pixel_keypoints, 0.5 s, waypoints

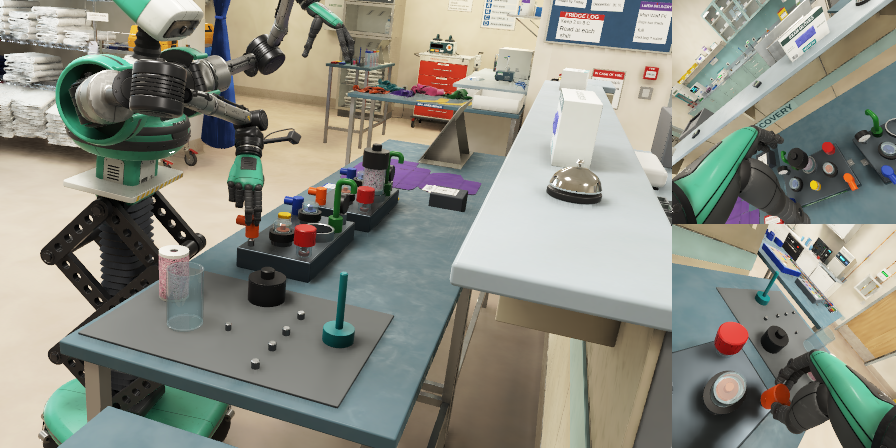R -187 -15 1416, -8 94 33, 9 33 -94, 21, tips 16 29 124, 25 65 125, 7 66 125, -10 43 56, -22 42 51. L -25 -454 1700, -8 94 33, -97 -15 18, 96, tips 15 12 123, 21 -106 124, 4 -106 125, -13 -107 122, -28 -104 102. Base. Camera 575, 8 -94 -33

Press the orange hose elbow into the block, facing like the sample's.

R418414503415489497416495507t504529489i497484495m499486494r500500500l500500500 L493178500 B500500500
